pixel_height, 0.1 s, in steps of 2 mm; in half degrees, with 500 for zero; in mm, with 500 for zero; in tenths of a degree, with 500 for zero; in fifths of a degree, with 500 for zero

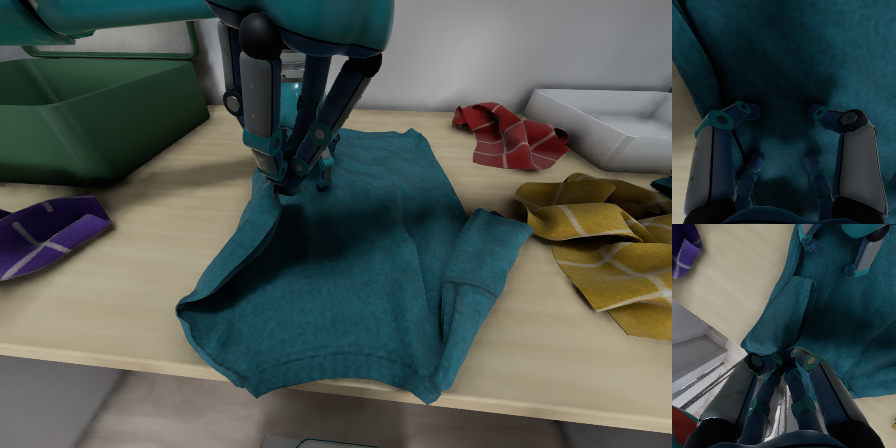R -36 83 154, -24 97 5, 92 24 -30, 0, tips 0 -6 124, 9 0 125, 0 5 127, -4 0 123. L -49 186 325, 0 100 0, 77 0 64, 70, tips 0 42 123, 42 0 123, 0 -42 123, -42 0 124. Base. Head 5 42. Camera 1000, 0 67 74, 100 0 0

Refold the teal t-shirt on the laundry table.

R299149465501500504500t500529476i458500460m500454457r535500464 L303172406500500500501t500500500i501500501m500499500r500500500 B500500500 E500499
